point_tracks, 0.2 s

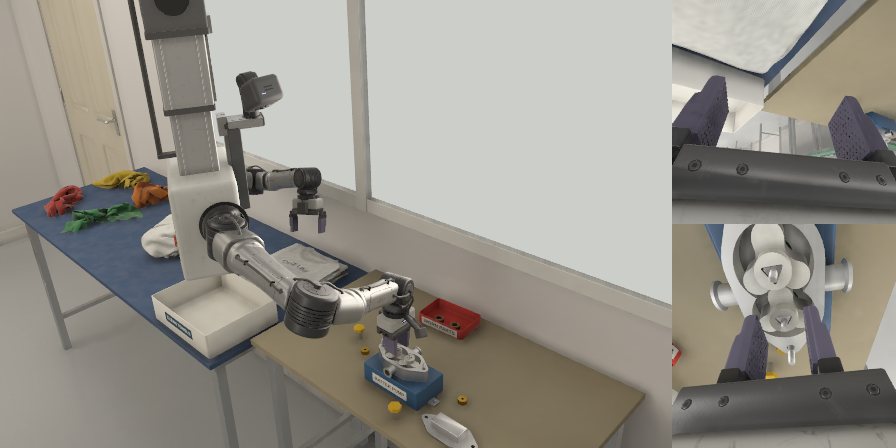R 160 318 1690, 6 89 45, -72 35 -60, 36. L -96 16 2185, 0 99 12, 91 5 -42, 94. Base. Camera 1173, -6 -89 -45
0: (394.9, 305.2, 1.637)
1: (402.5, 338.3, 1.707)
2: (388.6, 348.0, 1.673)
10: (306.6, 192.6, 2.171)
11: (321.8, 228.5, 2.161)
12: (292.2, 226.9, 2.208)
base: (0.000, 0.000, 0.000)

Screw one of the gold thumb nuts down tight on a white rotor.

0: (404.2, 298.9, 1.612)
1: (411.0, 332.1, 1.685)
2: (398.1, 343.1, 1.646)
10: (306.6, 192.6, 2.170)
11: (321.8, 228.5, 2.161)
12: (292.1, 226.9, 2.208)
